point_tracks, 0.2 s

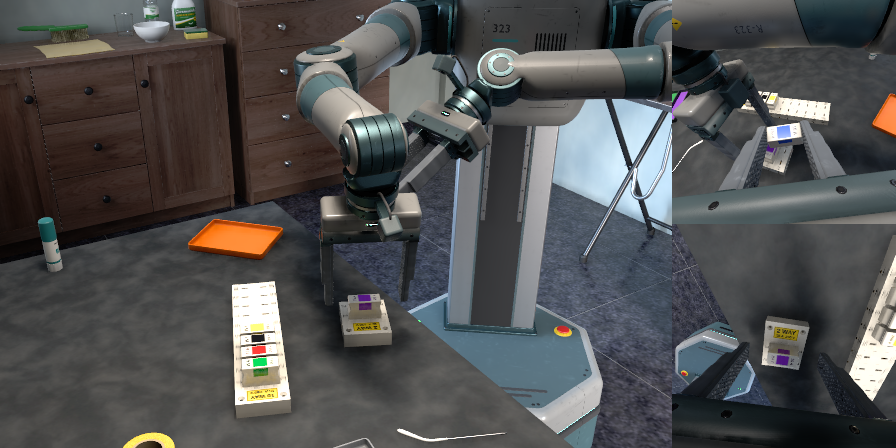R 44 100 1029, -1 76 65, -100 5 -6, 98. L 70 -45 1057, -71 70 -11, -49 -37 79, 47. Camera 614, -1 -90 -44
0: (368.3, 229.4, 0.951)
1: (405.2, 289.2, 1.033)
2: (324.9, 293.4, 1.025)
10: (436.9, 138.2, 1.070)
11: (369.6, 185.5, 1.084)
12: (393.8, 200.8, 1.031)

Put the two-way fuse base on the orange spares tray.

0: (368.8, 250.5, 0.966)
1: (405.1, 307.8, 1.048)
2: (325.9, 312.0, 1.040)
10: (436.9, 138.2, 1.070)
11: (371.3, 186.6, 1.080)
12: (391.9, 199.6, 1.035)
